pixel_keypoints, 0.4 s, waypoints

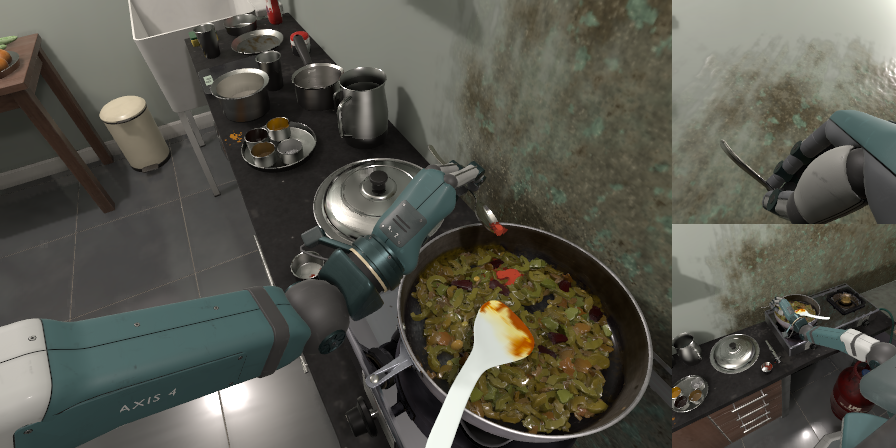R 153 -48 472, 72 -27 64, 33 -68 -66, 0, tips 15 39 123, 20 53 125, 5 52 124. Camera 589, -10 -66 -74

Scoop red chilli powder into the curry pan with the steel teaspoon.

R601492434640452466656434456t500511496i500490496m500495497
